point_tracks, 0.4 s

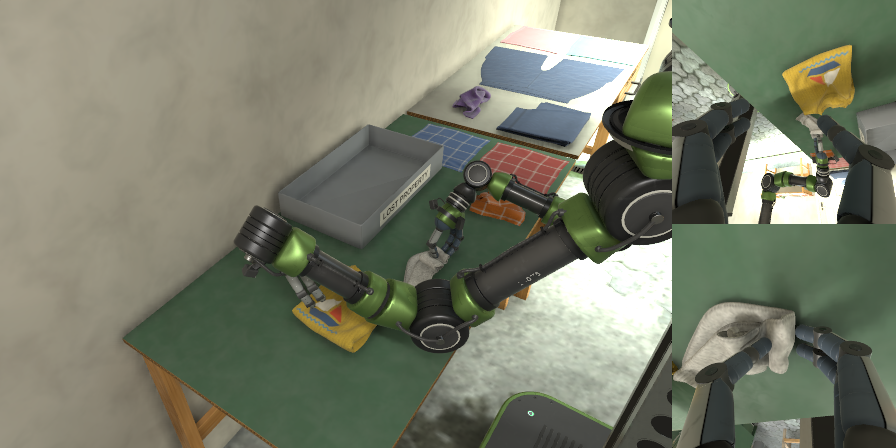R 298 77 1461, -8 83 55, 83 -25 50, 26, tips 0 -22 145, 12 21 147, -12 21 147. L -56 118 1041, 38 64 67, -33 -58 74, 75, tips 0 46 145, 12 -46 147, -12 -45 146. Base. Camera 1004, -4 -78 -62
0: (449.5, 214.4, 1.395)
1: (434.8, 252.6, 1.450)
2: (446.8, 248.0, 1.473)
3: (0.000, -0.022, 0.145)
4: (0.012, 0.021, 0.147)
5: (-0.012, 0.021, 0.147)
10: (279.9, 245.7, 0.961)
11: (300.3, 266.9, 1.076)
12: (314.2, 298.4, 1.006)
13: (0.000, 0.046, 0.145)
14: (0.012, -0.046, 0.147)
15: (-0.012, -0.045, 0.146)
base: (0.000, 0.000, 0.000)

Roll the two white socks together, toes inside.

0: (449.5, 214.5, 1.395)
1: (436.8, 251.9, 1.453)
2: (444.9, 248.8, 1.469)
3: (0.000, -0.015, 0.145)
4: (0.012, 0.012, 0.147)
5: (-0.012, 0.013, 0.147)
10: (279.8, 245.7, 0.961)
11: (300.2, 266.9, 1.076)
12: (314.2, 298.4, 1.006)
13: (0.000, 0.047, 0.145)
14: (0.012, -0.045, 0.147)
15: (-0.012, -0.046, 0.146)
